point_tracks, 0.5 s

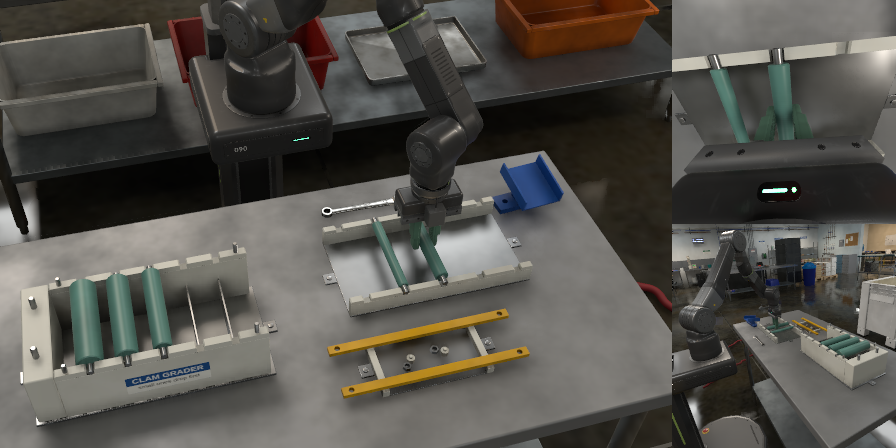R 161 29 1574, -1 71 70, 96 -18 20, 23. Base. Camera 1167, 2 -71 -70
0: (428.5, 190.5, 1.490)
1: (411.7, 241.0, 1.570)
2: (433.8, 236.7, 1.579)
base: (0.000, 0.000, 0.000)

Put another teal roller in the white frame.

0: (400.4, 173.6, 1.428)
1: (390.7, 226.0, 1.511)
2: (401.6, 223.9, 1.515)
